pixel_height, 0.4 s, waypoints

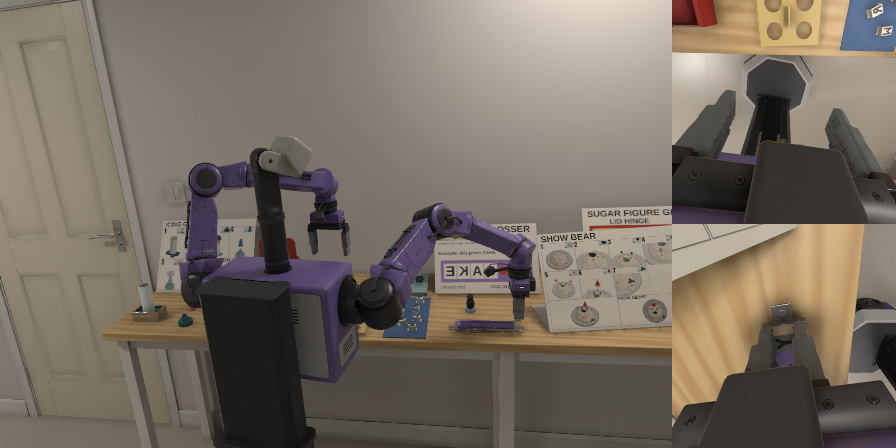R 486 782 1491, -1 100 0, -19 -1 -98, 21. L -68 541 1538, 0 100 0, 93 0 -38, 94. Base. Camera 837, -3 29 96, 100 9 0

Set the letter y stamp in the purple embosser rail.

R519318036500503499479 L329249296 B500500500
